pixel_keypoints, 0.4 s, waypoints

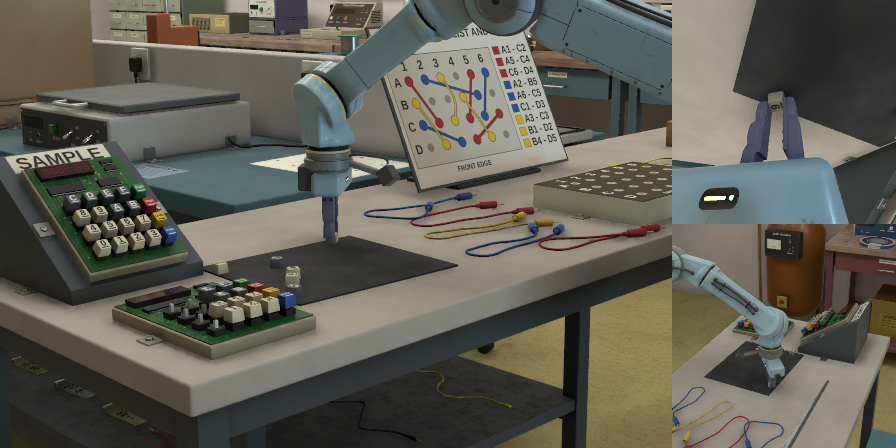R -9 8 1632, 2 97 22, -17 22 -96, 14. Camera 1259, -2 -97 -23

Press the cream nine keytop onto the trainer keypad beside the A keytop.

R490365495494485491491489500
